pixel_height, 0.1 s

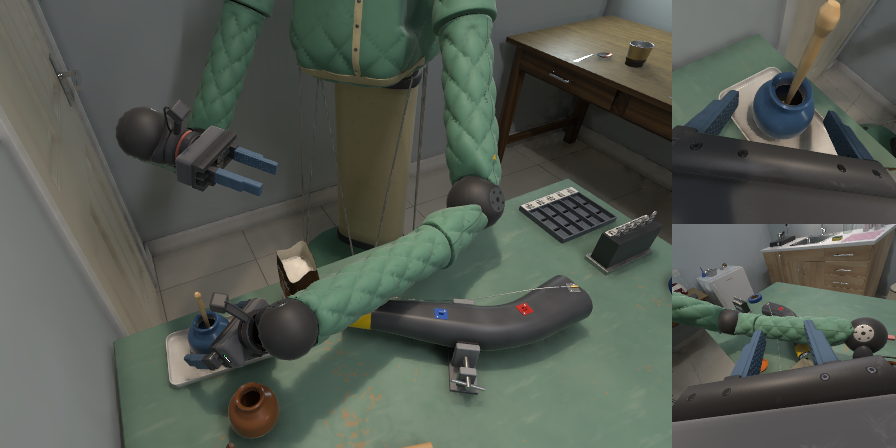R -126 399 579, 93 22 -29, -29 0 -96, 50. L -233 661 468, -72 58 38, 46 0 89, 110. Camera 719, -1 65 76, 100 2 0

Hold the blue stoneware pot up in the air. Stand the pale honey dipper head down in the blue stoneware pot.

R262176319 L224329084500500500500
